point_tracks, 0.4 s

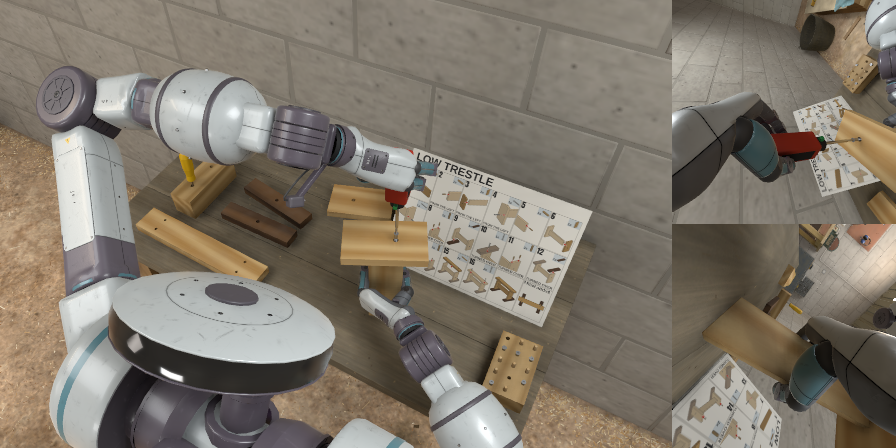R 120 98 1340, 24 -74 63, -97 -14 19, 25, tips 22 28 150, 30 81 151, 5 66 152. L 113 -94 1040, 29 -7 95, -93 -25 27, 35, tips 21 -30 153, 29 -85 154, 5 -85 154. Base. Camera 1222, -4 -64 -77
0: (377.2, 309.0, 1.265)
1: (396.7, 267.0, 1.335)
2: (377.5, 263.9, 1.344)
3: (0.022, 0.028, 0.150)
4: (0.030, 0.081, 0.151)
5: (0.005, 0.066, 0.152)
10: (383.8, 169.6, 0.925)
11: (383.6, 167.1, 1.047)
12: (413.0, 174.0, 1.032)
13: (0.021, -0.030, 0.153)
14: (0.029, -0.085, 0.154)
15: (0.005, -0.085, 0.154)
base: (0.000, 0.000, 0.000)

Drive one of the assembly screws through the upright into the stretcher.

0: (377.0, 308.8, 1.265)
1: (393.1, 266.1, 1.337)
2: (380.3, 264.1, 1.343)
3: (0.025, 0.071, 0.136)
4: (0.029, 0.066, 0.148)
5: (0.007, 0.058, 0.149)
10: (383.5, 171.8, 0.931)
11: (387.2, 170.3, 1.051)
12: (408.6, 175.7, 1.040)
13: (0.027, -0.079, 0.132)
14: (0.029, -0.050, 0.140)
15: (0.006, -0.068, 0.148)
